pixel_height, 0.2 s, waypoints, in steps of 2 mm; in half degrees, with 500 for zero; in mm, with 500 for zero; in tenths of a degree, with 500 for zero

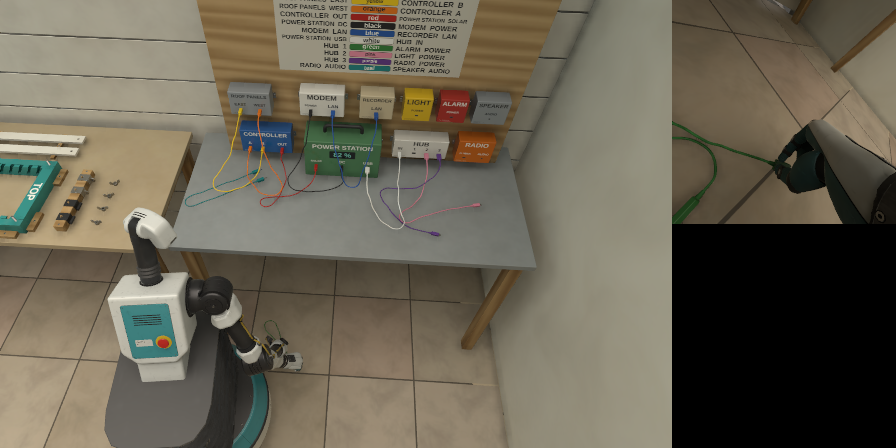R -169 2097 758, -5 100 -2, 93 5 35, 0, tips 14 40 123, 16 58 124, 7 45 63, -10 43 56, -22 42 51. Base. Camera 2168, 1 80 60, 100 -1 0

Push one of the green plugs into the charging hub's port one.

R298364050509496491500t505516493i502489496m500500500r500500500l500500500 B500500500
